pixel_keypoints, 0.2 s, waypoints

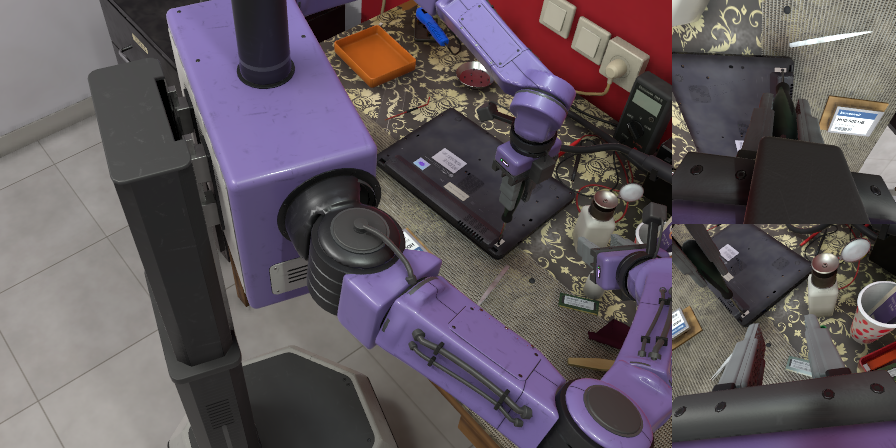R 410 34 1150, -8 -27 96, 99 -8 6, 42. L 299 -47 1236, 0 63 78, -84 42 -34, 23. Base. Camera 1096, -1 -63 -78

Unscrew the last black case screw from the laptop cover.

R797570501742534500780529500 L692382503674464505681454501 B500500500
